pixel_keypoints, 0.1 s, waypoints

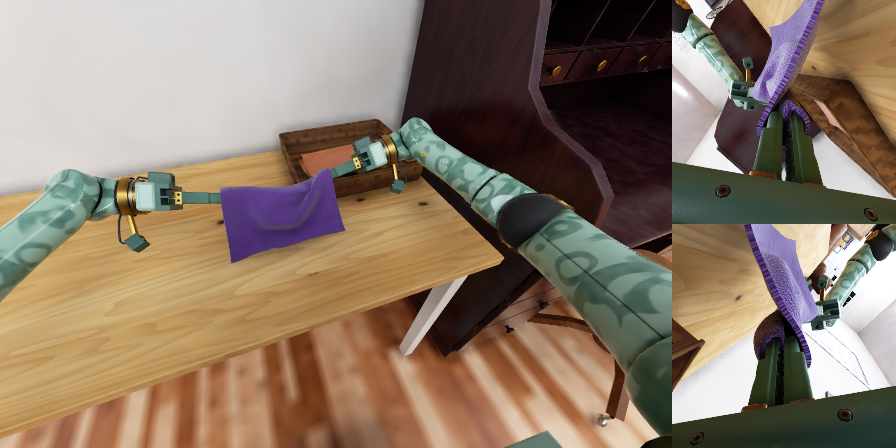R -17 -108 538, -92 39 -2, 9 16 -98, 3. L -235 -52 486, 92 -3 38, -39 -8 92, 5. Base. Head -14 46. Camera 1239, 0 -70 -72

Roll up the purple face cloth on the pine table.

R549452473500488484500488495 L318529471392528493392529483 B500500500 E501500
